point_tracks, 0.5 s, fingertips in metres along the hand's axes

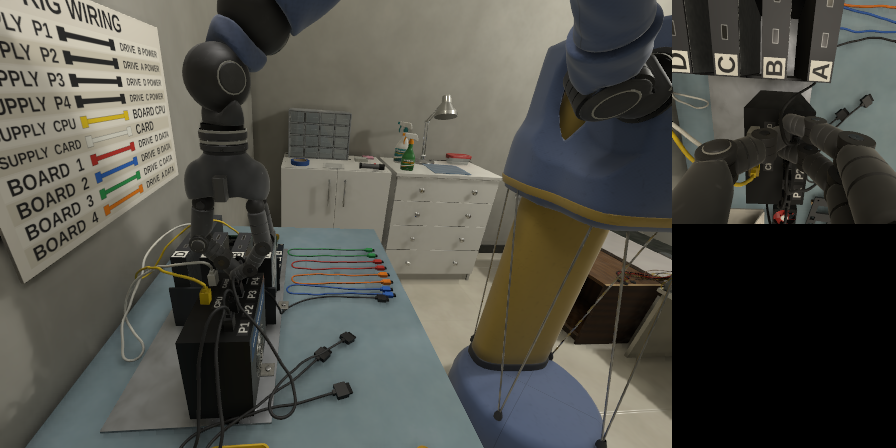R -154 66 465, -4 92 39, 99 0 11, 0, tips 0 -4 173, 15 7 175, -15 2 174. Base. Camera 1231, 7 -91 -41
0: (228.2, 191.3, 0.419)
1: (229.1, 265.9, 0.464)
2: (242.4, 265.7, 0.466)
3 thumb: (0.000, -0.004, 0.173)
4 index: (0.015, 0.007, 0.175)
5 middle: (-0.015, 0.002, 0.174)
base: (0.000, 0.000, 0.000)

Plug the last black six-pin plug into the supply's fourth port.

0: (230.3, 194.3, 0.419)
1: (222.5, 268.7, 0.463)
2: (252.8, 268.1, 0.468)
3 thumb: (0.000, -0.025, 0.176)
4 index: (0.015, 0.025, 0.178)
5 middle: (-0.015, 0.025, 0.178)
